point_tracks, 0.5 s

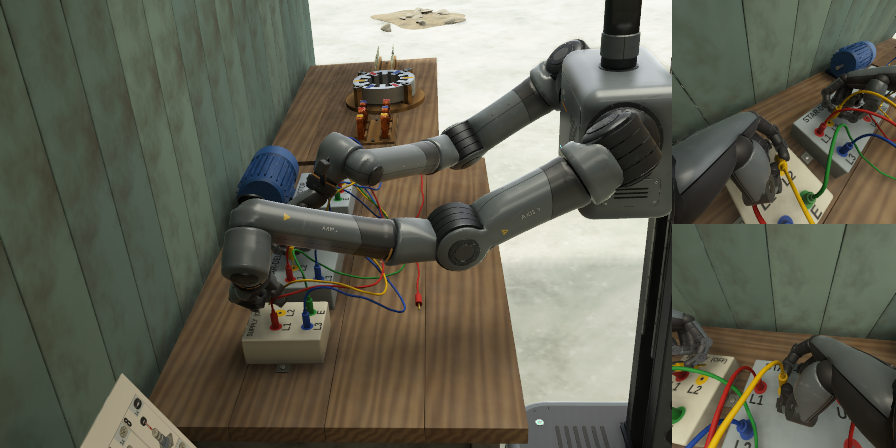R -83 63 1463, 7 99 -14, -93 11 35, 0, tips 16 40 107, 25 62 108, 6 45 63, -14 42 56. L -103 130 1327, 58 45 68, 78 -6 -62, 0, tips 5 -40 105, 24 -50 109, 6 -45 63, -14 -43 56. Base. Camera 814, -10 -88 -47
0: (289.5, 195.1, 1.480)
1: (297.7, 254.3, 1.460)
2: (288.5, 255.3, 1.467)
3: (0.016, 0.040, 0.107)
4: (0.025, 0.062, 0.108)
5: (0.006, 0.045, 0.063)
6: (-0.014, 0.042, 0.056)
10: (232.8, 268.0, 1.245)
11: (281.8, 295.4, 1.320)
12: (273.6, 295.5, 1.333)
13: (0.005, -0.040, 0.105)
14: (0.024, -0.050, 0.109)
15: (0.006, -0.045, 0.063)
16: (-0.014, -0.043, 0.056)
base: (0.000, 0.000, 0.000)

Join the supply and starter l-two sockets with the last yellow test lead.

0: (289.3, 198.9, 1.482)
1: (298.2, 258.1, 1.464)
2: (289.0, 259.1, 1.471)
3: (0.022, 0.062, 0.092)
4: (0.023, 0.042, 0.095)
6: (-0.013, 0.042, 0.057)
10: (231.1, 265.4, 1.271)
11: (286.7, 294.2, 1.326)
12: (279.5, 297.4, 1.339)
13: (0.019, -0.059, 0.099)
14: (0.023, -0.034, 0.099)
16: (-0.014, -0.044, 0.055)
